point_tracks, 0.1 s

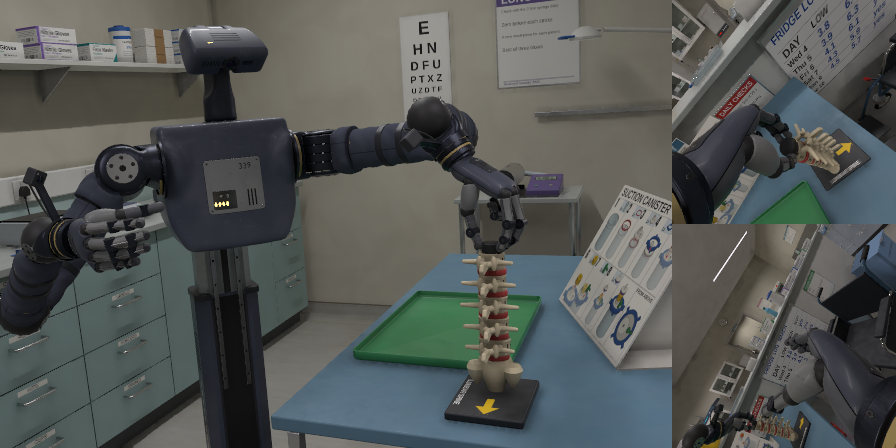R -265 -9 972, 97 -24 -3, 4 26 -97, 96, tips 15 -12 123, 21 106 124, 4 106 125, -13 107 122, -28 104 102. L 244 28 1082, 8 98 17, -82 -4 57, 24, tips 15 -26 124, 24 -65 126, 6 -65 125, -10 -40 65, -21 -39 59. Camera 492, -7 -98 -17
0: (64.8, 237.4, 0.975)
1: (155.3, 207.0, 1.028)
2: (136.5, 227.7, 0.916)
3: (0.015, -0.012, 0.123)
4: (0.021, 0.106, 0.124)
5: (0.004, 0.106, 0.125)
6: (-0.013, 0.107, 0.122)
7: (-0.028, 0.104, 0.102)
10: (487.6, 164.4, 1.061)
11: (477.5, 240.0, 1.094)
12: (504.1, 241.4, 1.070)
13: (0.015, -0.026, 0.124)
14: (0.024, -0.065, 0.126)
15: (0.006, -0.065, 0.125)
16: (-0.010, -0.040, 0.065)
17: (-0.021, -0.039, 0.059)

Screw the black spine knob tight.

0: (64.8, 237.2, 0.976)
1: (155.3, 206.8, 1.028)
2: (136.6, 227.4, 0.916)
10: (487.6, 164.5, 1.061)
11: (482.7, 239.9, 1.092)
12: (497.9, 241.5, 1.074)
13: (0.017, -0.052, 0.115)
14: (0.022, -0.054, 0.122)
15: (0.006, -0.054, 0.121)
16: (-0.010, -0.040, 0.063)
17: (-0.020, -0.039, 0.056)
